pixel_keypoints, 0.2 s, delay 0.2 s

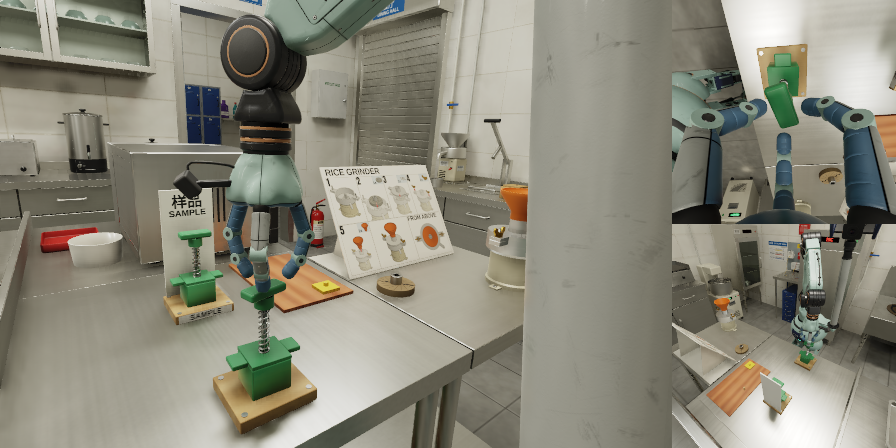R -88 60 465, -4 97 24, -4 -24 97, 42, tips 0 -29 147, 26 14 147, -25 15 147. Base. Camera 356, 4 -97 -24

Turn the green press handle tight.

R428430492445579527412562462t500500500i500500500m499501500 B500500500
